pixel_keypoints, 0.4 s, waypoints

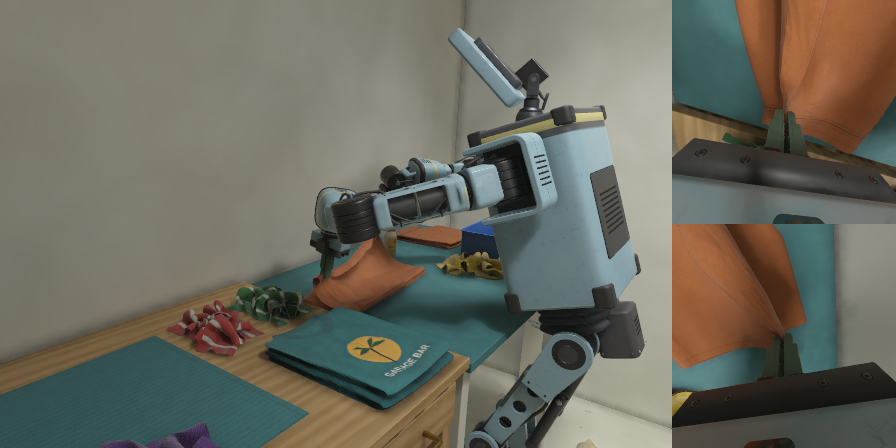R 140 26 1847, -25 87 42, -74 -46 50, 3. L -31 144 1517, -15 93 33, 77 32 -55, 4. Base. Camera 1381, 2 -97 -24

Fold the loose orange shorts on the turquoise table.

R543482511534525514531522511 L492525506489582508485580505 B500500500
